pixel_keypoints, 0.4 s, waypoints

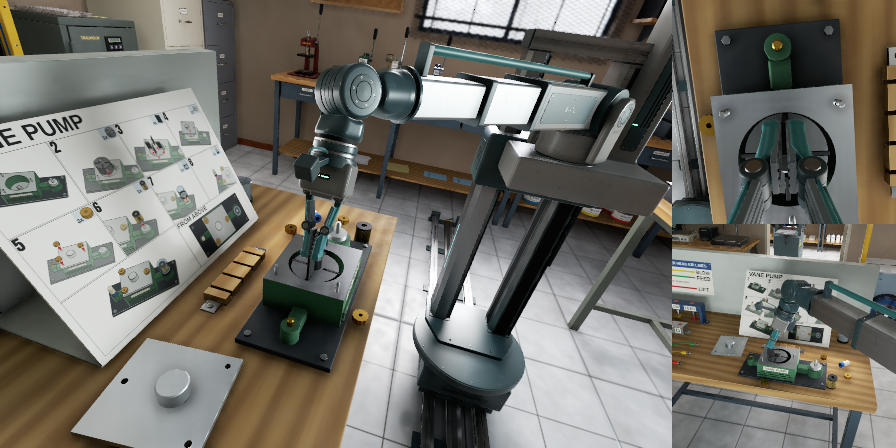R -34 36 509, -22 96 19, -94 -26 21, 3. Base. Camera 411, 12 -85 -51

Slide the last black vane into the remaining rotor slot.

R491448533480563533469557531 B500500500
